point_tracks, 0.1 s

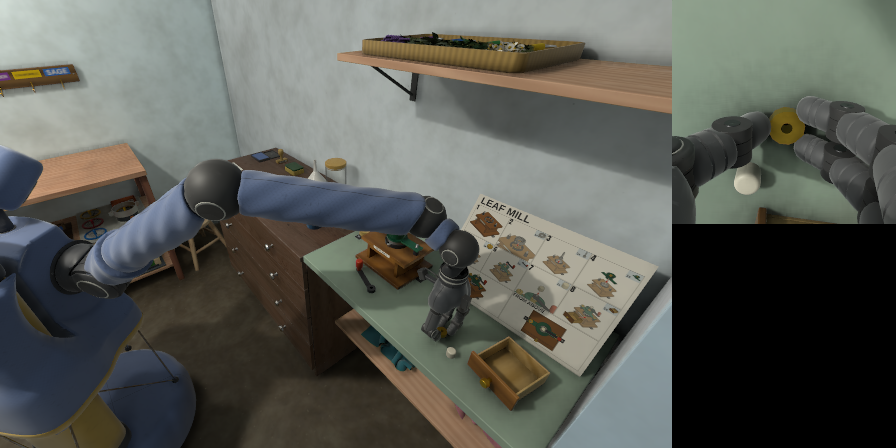R 266 264 808, 6 81 59, 79 -40 46, 17, tips 0 -21 178, 15 18 179, -15 19 179. Base. Camera 699, -2 -83 -56
0: (447.7, 295.6, 0.738)
1: (436.0, 332.0, 0.799)
2: (445.6, 323.9, 0.817)
3: (0.000, -0.021, 0.178)
4: (0.015, 0.018, 0.179)
5: (-0.015, 0.019, 0.179)
base: (0.000, 0.000, 0.000)

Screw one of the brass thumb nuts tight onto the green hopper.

0: (447.4, 296.2, 0.739)
1: (438.2, 330.6, 0.805)
2: (443.5, 326.0, 0.814)
3: (0.000, -0.008, 0.172)
4: (0.015, 0.009, 0.175)
5: (-0.015, 0.009, 0.175)
